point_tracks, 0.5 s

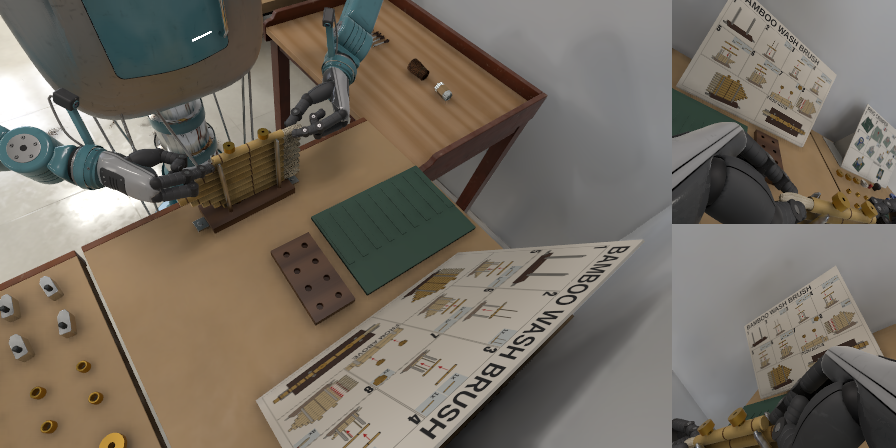R -204 -88 574, 80 -27 54, 56 67 -49, 0, tips 21 44 80, 16 54 126, 6 43 75. L -68 -164 639, -80 56 -20, -59 -77 23, 0, tips 16 -35 123, 16 -56 125, 7 -45 63. Base. Camera 586, 9 -54 -84
0: (114.6, 182.1, 0.509)
1: (199.5, 162.1, 0.579)
2: (204.5, 169.9, 0.569)
3: (0.021, 0.044, 0.080)
4: (0.016, 0.054, 0.126)
5: (0.006, 0.043, 0.075)
10: (351.0, 92.8, 0.664)
11: (291.8, 122.8, 0.642)
12: (298.5, 131.3, 0.637)
13: (0.016, -0.035, 0.123)
14: (0.016, -0.056, 0.125)
15: (0.007, -0.045, 0.063)
base: (0.000, 0.000, 0.000)

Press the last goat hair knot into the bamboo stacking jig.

0: (115.2, 182.3, 0.510)
1: (199.9, 162.4, 0.580)
2: (204.8, 170.2, 0.570)
4: (0.017, 0.046, 0.124)
10: (351.7, 92.2, 0.665)
11: (291.9, 121.4, 0.643)
12: (299.8, 131.4, 0.638)
13: (0.015, -0.032, 0.124)
14: (0.016, -0.058, 0.126)
